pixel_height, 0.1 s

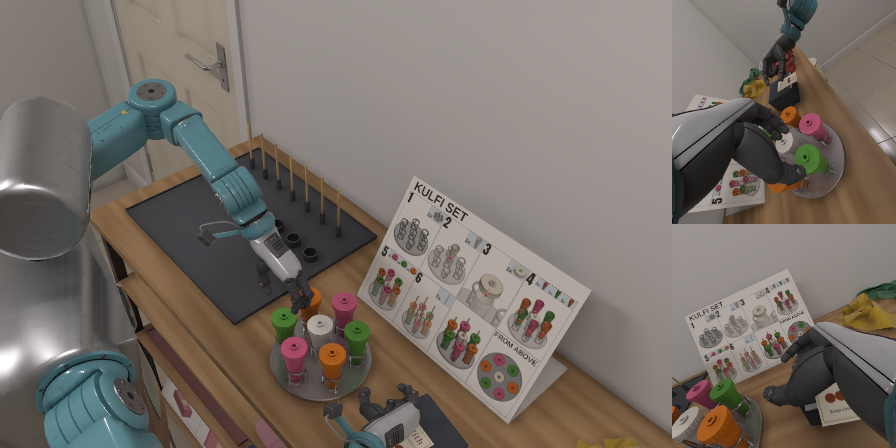R 88 937 622, -14 44 89, 99 0 16, 29, tips 15 16 124, 15 77 125, 6 44 74. L -95 909 805, 0 100 -1, -80 1 60, 55, tips 15 -12 124, 22 -82 125, 5 -82 125. Base. Camera 1083, 0 67 74, 100 -1 0

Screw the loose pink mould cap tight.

R384390145t500500500i500501500m500500500 L281293185500500500500t499500500i500500500m500500500 B500500500
